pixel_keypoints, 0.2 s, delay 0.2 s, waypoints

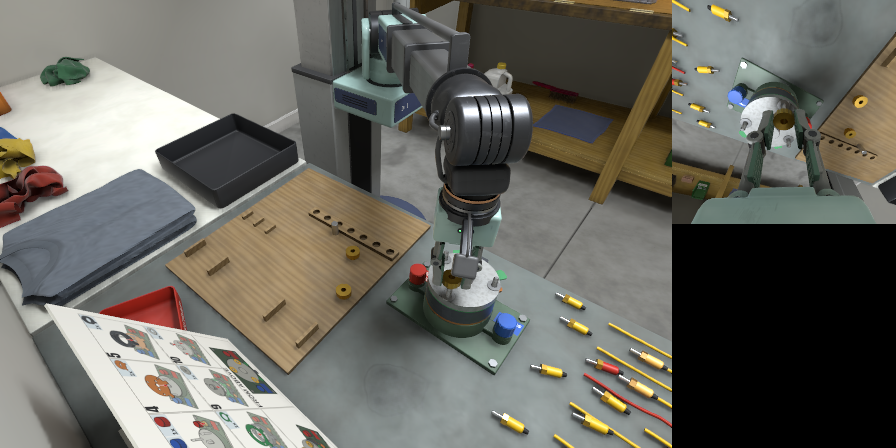R 165 71 554, 6 73 68, -97 -11 20, 26. Camera 581, -6 -73 -68

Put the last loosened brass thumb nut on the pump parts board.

R595431520597542507575522528
